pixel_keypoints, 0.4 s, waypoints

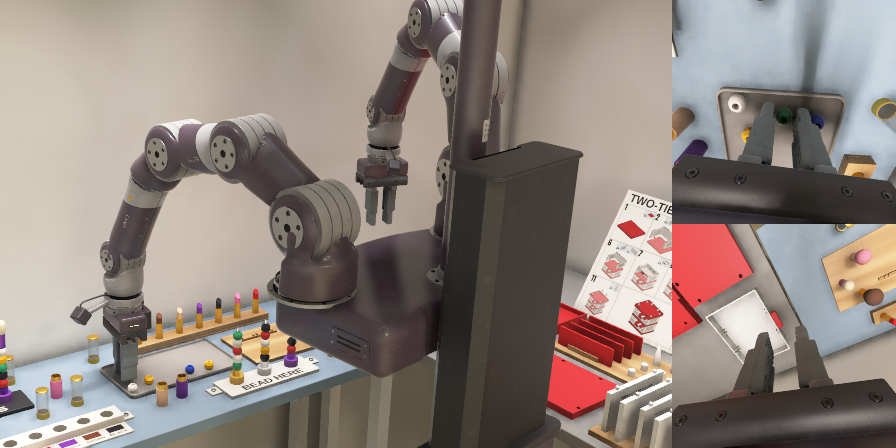R 88 -13 2074, -5 95 32, -93 8 -37, 26. L -385 266 1853, -4 94 33, -53 -30 79, 22. Base. Camera 902, 5 -94 -33

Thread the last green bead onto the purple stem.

R545405500 L289630501286713501295727501
